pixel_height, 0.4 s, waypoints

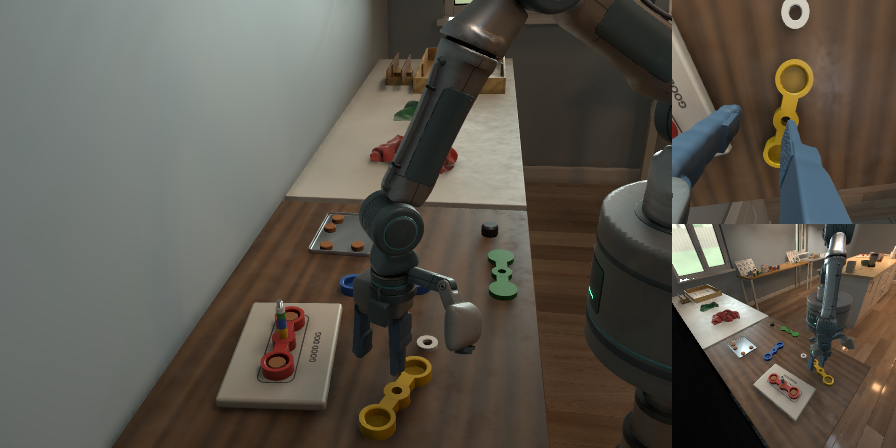R 55 652 790, 1 100 -1, 79 -1 -61, 52. Base. Camera 725, -3 45 89, 100 6 0

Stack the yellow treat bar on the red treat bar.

R408385041501488500500 B500500500
